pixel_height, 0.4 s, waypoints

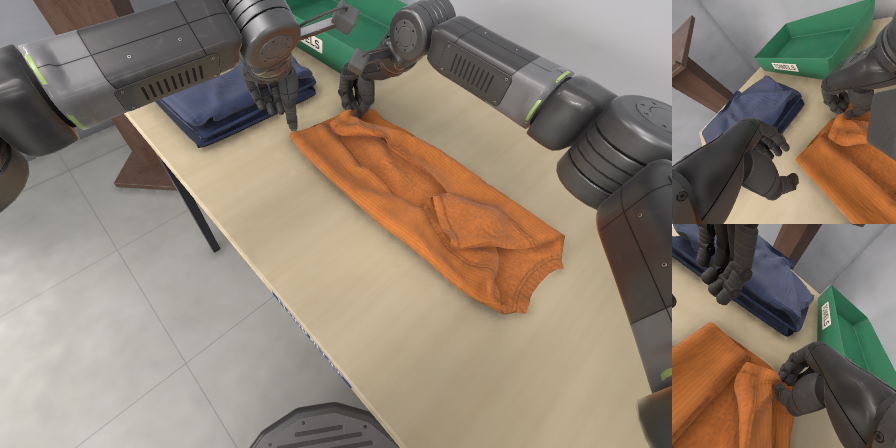R 52 426 563, -1 100 -2, -61 1 79, 5, tips 16 42 121, 21 60 123, 4 63 124, -13 61 122, -27 64 110. L -71 368 476, 11 99 -2, 28 -5 -96, 35, tips 15 -22 125, 21 -72 125, 4 -72 125, -13 -73 122, -27 -75 109. Base. Head -9 46. Camera 442, 2 83 56, 100 -3 0

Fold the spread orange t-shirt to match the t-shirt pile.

R356111016500500500495t502514494i499491498m500494499r500497500l500497500 L288113074500500500499t500501500i500500500m500500500r500500500l500500500 B500500500
